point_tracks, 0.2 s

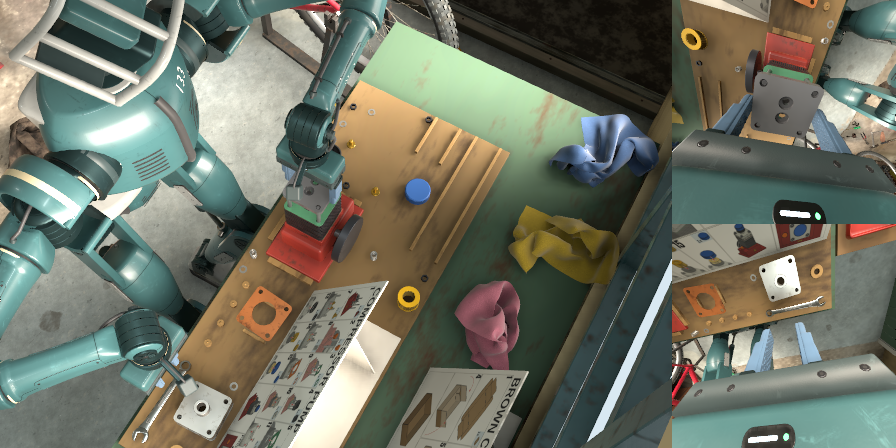R -284 243 1513, 0 40 92, -50 79 -34, 32. L -43 -70 1630, 0 41 91, -86 -46 21, 82. Base. Camera 1696, -1 -40 -91
0: (150.2, 349.8, 1.402)
1: (172.6, 355.9, 1.521)
2: (154.8, 382.7, 1.504)
10: (309.2, 151.8, 1.520)
11: (286.9, 171.0, 1.641)
12: (335.7, 196.8, 1.619)
base: (0.000, 0.000, 0.000)

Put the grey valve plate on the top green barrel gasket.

0: (149.9, 349.9, 1.402)
1: (172.4, 356.0, 1.521)
2: (154.5, 382.8, 1.504)
10: (309.7, 157.8, 1.540)
11: (289.9, 177.6, 1.659)
12: (333.4, 200.6, 1.640)
